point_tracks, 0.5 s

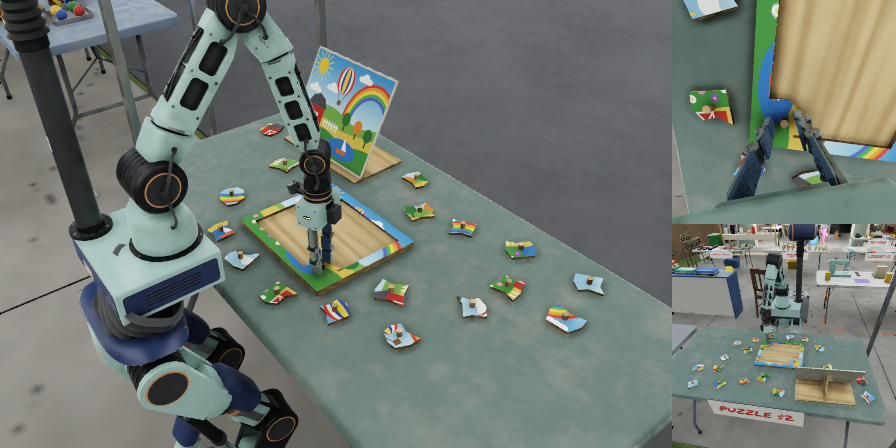R -33 84 1529, 4 80 59, 50 -53 68, 34. Base. Camera 1019, -3 -80 -59
0: (318.2, 217.5, 1.458)
1: (314.8, 265.2, 1.511)
2: (326.7, 252.3, 1.548)
base: (0.000, 0.000, 0.000)

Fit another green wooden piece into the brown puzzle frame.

0: (317.4, 210.2, 1.445)
1: (313.9, 258.6, 1.498)
2: (326.0, 245.7, 1.535)
